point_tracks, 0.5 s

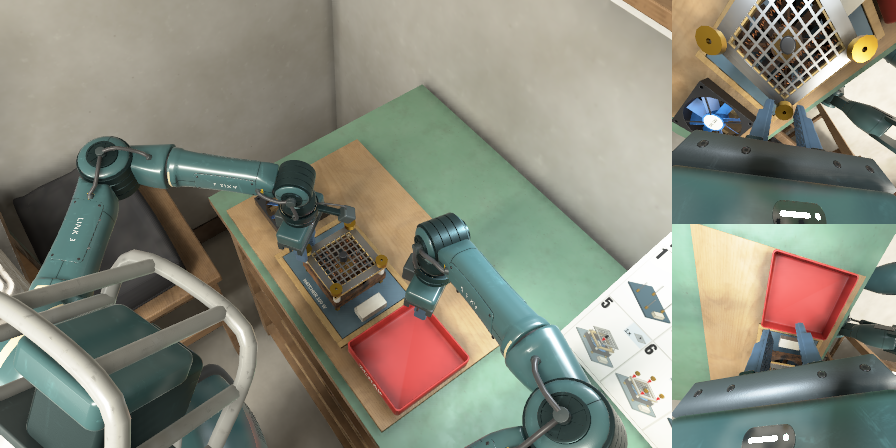R 153 134 963, 2 54 84, -48 74 -47, 33. L -59 47 1097, 4 54 84, -36 79 -49, 29. Base. Camera 1854, -3 -54 -84
0: (433.5, 268.1, 0.863)
1: (431.1, 289.4, 0.976)
2: (418.6, 314.5, 0.951)
10: (299.1, 212.6, 0.996)
11: (299.7, 257.6, 1.084)
12: (309.6, 236.9, 1.109)
base: (0.000, 0.000, 0.000)

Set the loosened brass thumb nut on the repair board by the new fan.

0: (433.3, 268.1, 0.863)
1: (430.9, 289.3, 0.976)
2: (418.5, 314.4, 0.951)
10: (299.5, 212.4, 0.995)
11: (292.0, 247.3, 1.097)
12: (317.4, 246.9, 1.095)
